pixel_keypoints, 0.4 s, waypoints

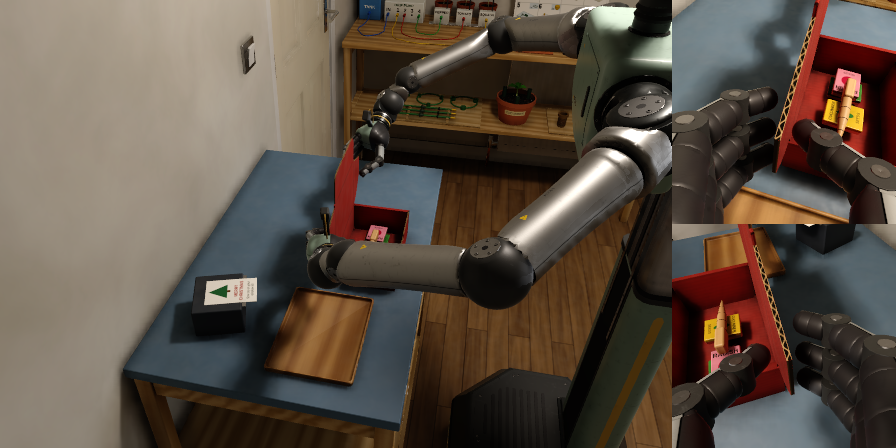R 56 -145 1528, -41 83 -37, -89 -27 37, 17, tips 0 -19 145, 23 15 146, 0 16 146, -23 16 146. L -14 39 1295, 0 -18 98, 100 -2 -1, 11, tips 0 15 145, 23 -14 147, 0 -13 147, -23 -11 147. Base. Camera 977, -1 -79 -61

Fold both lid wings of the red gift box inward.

R537365499524420501516416498t500506500i500493500m500492500r500492500 L492543502498524501488525501t500497500i500508500m500508500r500503500 B500500500
